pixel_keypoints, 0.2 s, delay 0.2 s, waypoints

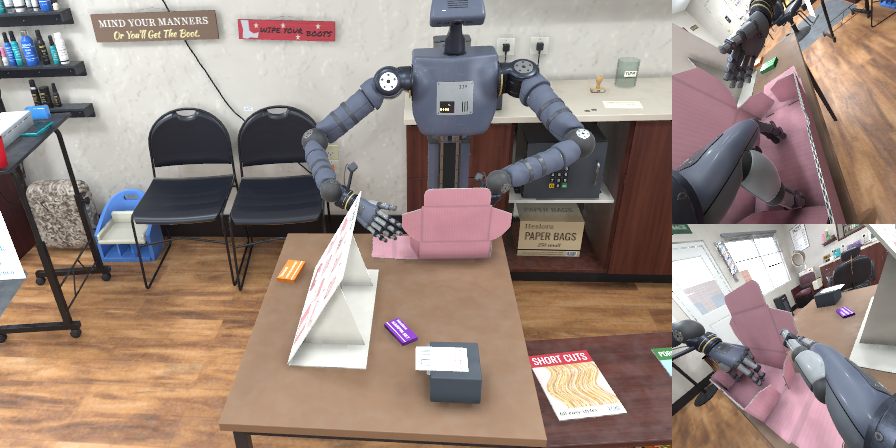R 185 -18 1892, 90 30 32, 18 41 -90, 26, tips 60 101 76, 25 139 103, 4 145 110, -17 137 105, -40 117 90. L 387 53 1901, 5 87 48, 98 -13 14, 85, tips 15 3 124, 24 -97 125, 6 -98 126, -10 -40 66, -22 -39 59. Base. Camera 1828, -6 -87 -49

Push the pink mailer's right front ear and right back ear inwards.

R524474500557490493559494506t465446506i491414523m502399469r507403466l517421476 L624478502636525502609531504t498495501i500500501m499498501r500500500l501500500 B500500500
